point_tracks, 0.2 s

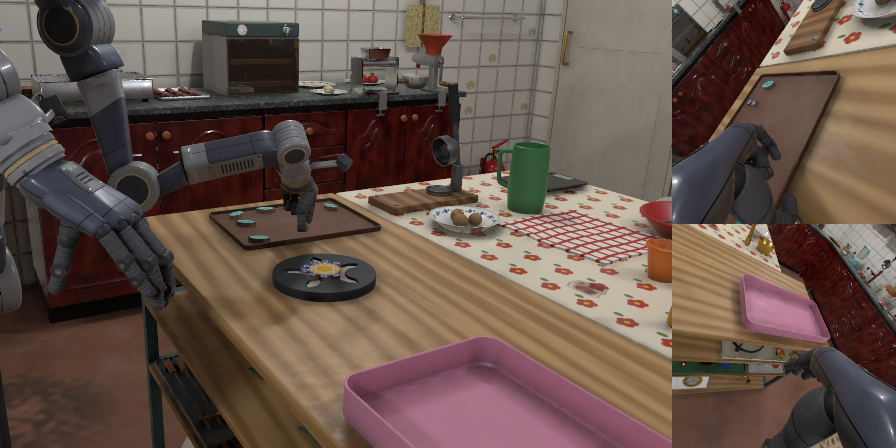R -237 66 701, -3 95 31, 100 5 -7, 96, tips 15 -12 123, 21 106 124, 4 106 125, -13 107 122, -28 104 102. L -64 10 1443, -2 95 31, -11 30 -95, 27, tips 16 -17 107, 16 -76 107, 6 -44 74, -10 -41 65, -22 -39 59. Base. Camera 497, 2 -95 -31
0: (99.6, 174.4, 0.663)
1: (55.7, 282.5, 0.705)
2: (163.3, 288.9, 0.697)
3: (0.015, -0.012, 0.123)
4: (0.021, 0.106, 0.124)
5: (0.004, 0.106, 0.125)
6: (-0.013, 0.107, 0.122)
7: (-0.028, 0.104, 0.102)
10: (306.0, 173.5, 1.406)
11: (303.7, 231.1, 1.420)
12: (307.0, 224.4, 1.465)
13: (0.016, -0.017, 0.107)
14: (0.016, -0.076, 0.107)
15: (0.006, -0.044, 0.074)
16: (-0.010, -0.041, 0.065)
17: (-0.022, -0.039, 0.059)
base: (0.000, 0.000, 0.000)

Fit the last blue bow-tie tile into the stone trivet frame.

10: (306.0, 167.5, 1.456)
11: (304.9, 223.1, 1.471)
12: (305.7, 216.5, 1.516)
14: (0.016, -0.075, 0.107)
15: (0.006, -0.044, 0.073)
16: (-0.010, -0.040, 0.066)
17: (-0.021, -0.039, 0.060)
